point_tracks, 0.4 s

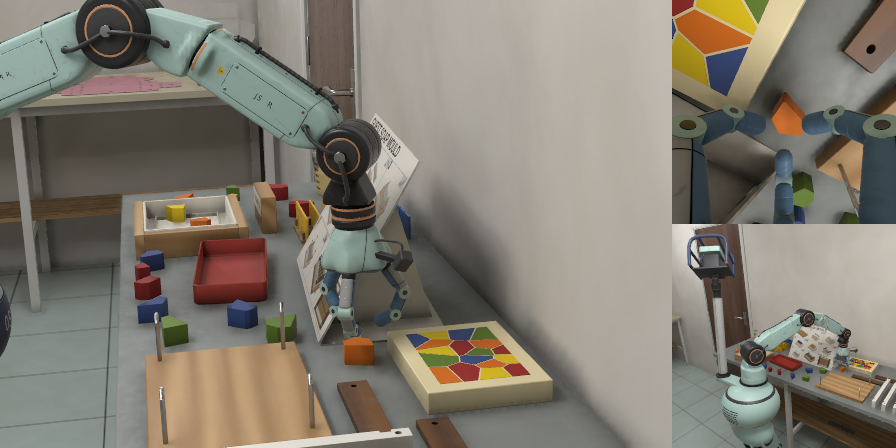R 35 143 1524, 7 96 28, -97 12 -19, 37, tips 0 -27 133, 23 13 133, -23 13 133. Base. Camera 586, -3 -96 -26
0: (354.7, 244.1, 1.491)
1: (380.3, 324.1, 1.530)
2: (340.0, 330.1, 1.519)
3: (0.000, -0.027, 0.133)
4: (0.023, 0.013, 0.133)
5: (-0.023, 0.013, 0.133)
base: (0.000, 0.000, 0.000)

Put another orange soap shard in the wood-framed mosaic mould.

0: (343.6, 246.5, 1.491)
1: (380.5, 322.3, 1.529)
2: (339.2, 333.3, 1.521)
3: (0.000, -0.028, 0.133)
4: (0.024, 0.014, 0.133)
5: (-0.024, 0.014, 0.133)
